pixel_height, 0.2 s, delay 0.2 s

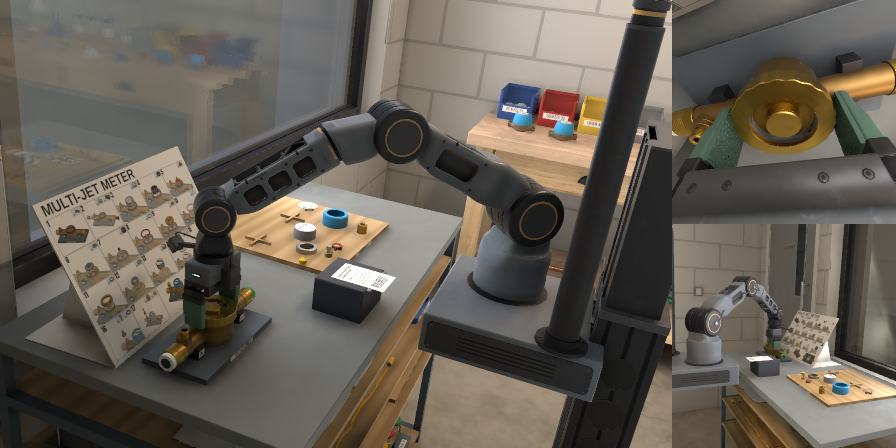R -164 620 1044, 0 100 0, 45 0 89, 89. Base. Camera 694, 4 38 92, 100 -10 0

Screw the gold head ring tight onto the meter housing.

R211307073500597500495 B500500500
